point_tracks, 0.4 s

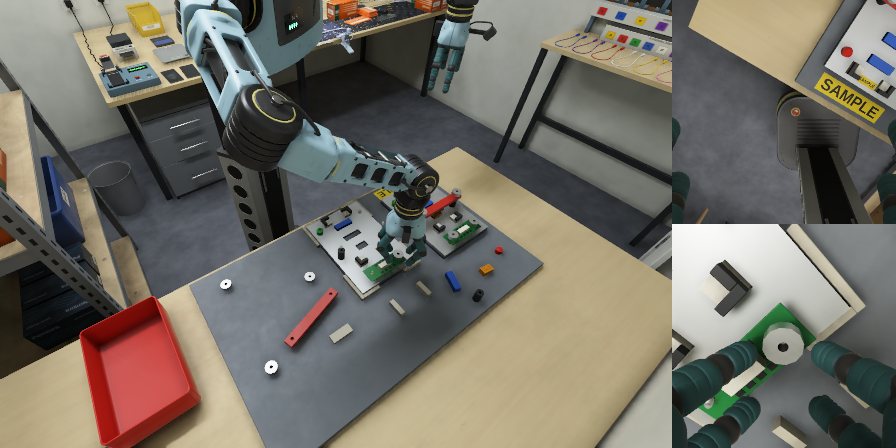R 149 71 788, -1 73 69, 99 11 -10, 29, tips 19 -23 131, 19 23 131, -19 23 131, -19 -22 131. L 286 -391 882, 1 66 75, -42 68 -60, 112, tips 19 66 131, 19 -66 131, -19 -66 131, -19 66 131. Base. Camera 716, -1 -66 -75
0: (406.2, 215.1, 0.706)
1: (387.9, 251.8, 0.791)
2: (409.1, 254.3, 0.786)
3: (0.019, -0.023, 0.131)
4: (0.019, 0.023, 0.131)
5: (-0.019, 0.023, 0.131)
6: (-0.019, -0.022, 0.131)
10: (455.7, 24.1, 0.793)
11: (437.7, 85.4, 0.843)
12: (449.1, 64.7, 0.922)
13: (0.019, 0.066, 0.131)
14: (0.019, -0.066, 0.131)
15: (-0.019, -0.066, 0.131)
16: (-0.019, 0.066, 0.131)
base: (0.000, 0.000, 0.000)

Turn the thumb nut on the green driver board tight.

0: (409.5, 214.3, 0.707)
1: (399.7, 257.6, 0.779)
2: (410.5, 244.5, 0.805)
3: (0.019, -0.022, 0.131)
6: (-0.019, -0.023, 0.131)
10: (455.7, 24.0, 0.793)
11: (437.8, 85.4, 0.843)
12: (449.1, 64.6, 0.922)
